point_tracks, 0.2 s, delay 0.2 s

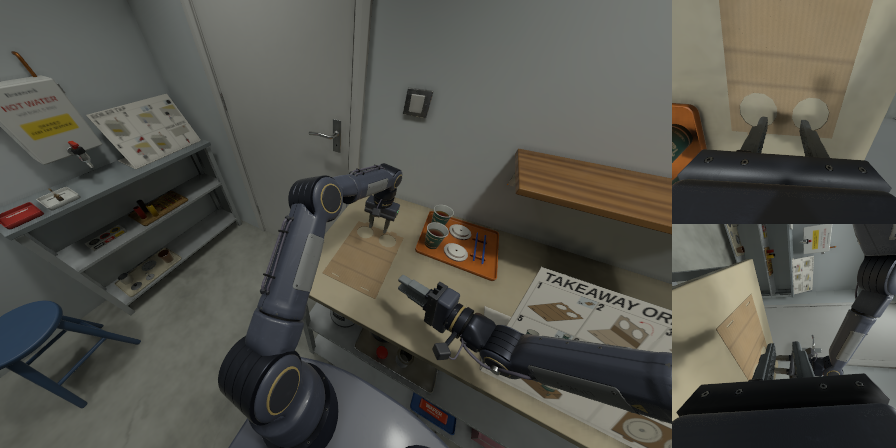R 173 153 567, -66 -38 65, -15 -78 -61, 24. L 161 12 852, 0 71 71, -87 -34 35, 46. Base. Camera 664, 0 -71 -70
0: (450.2, 314.2, 0.488)
1: (403.0, 288.6, 0.580)
2: (403.6, 278.0, 0.553)
10: (381.9, 201.6, 0.767)
11: (369.2, 223.1, 0.864)
12: (385.5, 229.1, 0.841)
base: (0.000, 0.000, 0.000)

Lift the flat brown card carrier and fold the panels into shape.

10: (380.0, 211.0, 0.798)
11: (368.0, 230.6, 0.894)
12: (383.7, 236.7, 0.872)
